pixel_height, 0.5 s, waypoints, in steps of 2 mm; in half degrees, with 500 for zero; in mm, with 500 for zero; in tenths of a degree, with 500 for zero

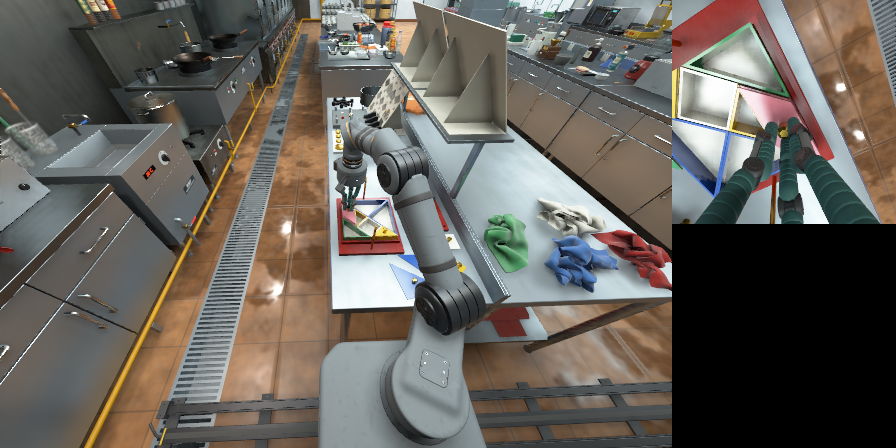R 50 608 632, -1 100 3, -96 -1 -28, 15. Base. Camera 1512, 0 75 66, 100 0 0

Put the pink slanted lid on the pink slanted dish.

R348207447500500500492 B500500500
